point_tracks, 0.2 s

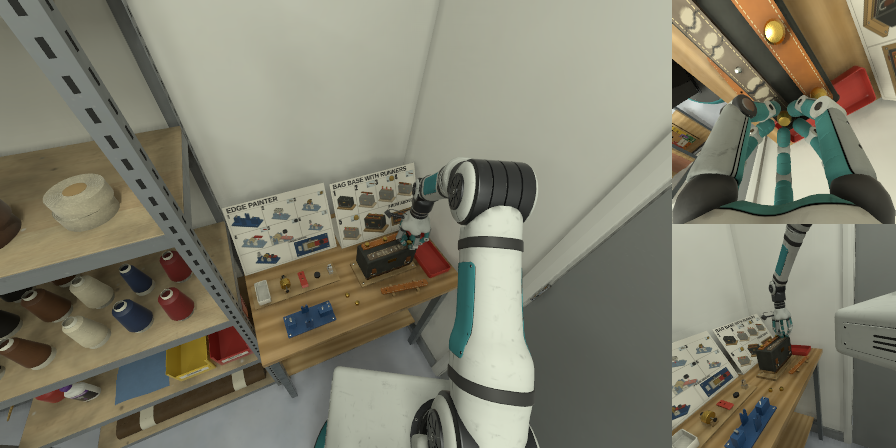R 275 65 997, 0 67 74, 95 -24 22, 25, tips 0 -21 147, 19 -6 146, 12 16 146, -12 16 146, -20 -6 147. Base. Camera 953, 0 -67 -75
0: (415.9, 218.4, 0.908)
1: (403.3, 241.8, 0.992)
2: (413.9, 238.8, 1.002)
3: (0.000, -0.021, 0.147)
4: (0.019, -0.006, 0.146)
5: (0.012, 0.016, 0.146)
6: (-0.012, 0.016, 0.146)
7: (-0.020, -0.006, 0.147)
base: (0.000, 0.000, 0.000)

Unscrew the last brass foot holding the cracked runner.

0: (415.9, 218.4, 0.907)
1: (402.6, 239.7, 0.999)
2: (414.8, 240.7, 0.995)
3: (0.000, -0.020, 0.146)
4: (0.020, -0.006, 0.146)
